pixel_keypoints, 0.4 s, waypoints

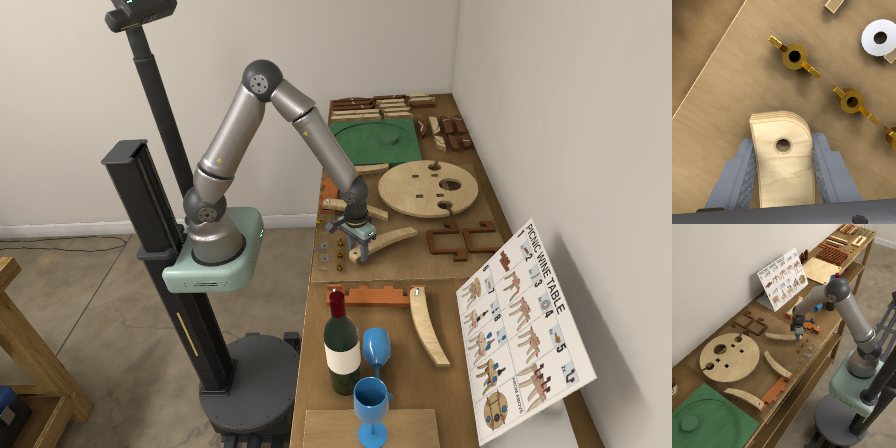R 67 87 1317, 8 78 62, -64 -43 63, 40. Base. Camera 929, -8 -78 -62

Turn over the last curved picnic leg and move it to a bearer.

R516432427521488440517484422 B500500500
